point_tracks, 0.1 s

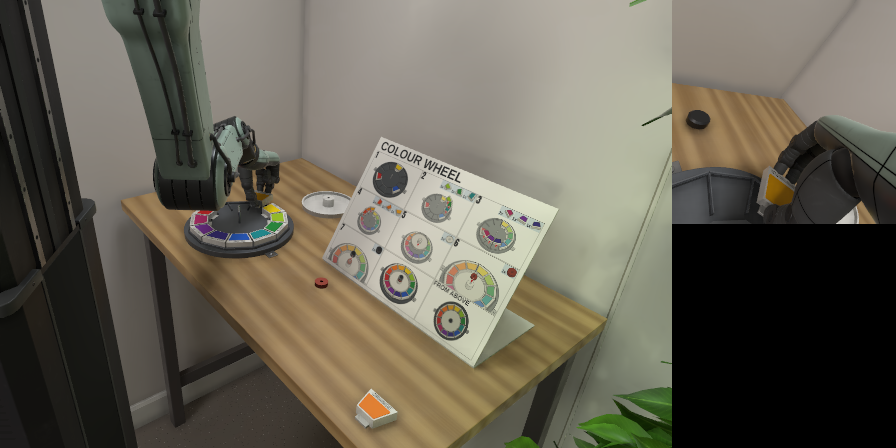R -198 -78 1306, 2 79 61, 34 -58 74, 35, tips 19 27 149, 31 81 150, 8 81 150, -14 51 67. Base. Camera 615, 5 -88 -47
0: (252.9, 151.9, 1.233)
1: (253.5, 198.6, 1.286)
2: (263.1, 187.2, 1.327)
3: (0.019, 0.027, 0.149)
4: (0.031, 0.081, 0.150)
5: (0.008, 0.081, 0.150)
6: (-0.014, 0.051, 0.067)
base: (0.000, 0.000, 0.000)

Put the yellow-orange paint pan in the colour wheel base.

0: (252.8, 156.5, 1.237)
1: (254.9, 201.1, 1.296)
2: (261.8, 192.7, 1.326)
3: (0.021, 0.043, 0.146)
4: (0.030, 0.073, 0.148)
5: (0.008, 0.073, 0.148)
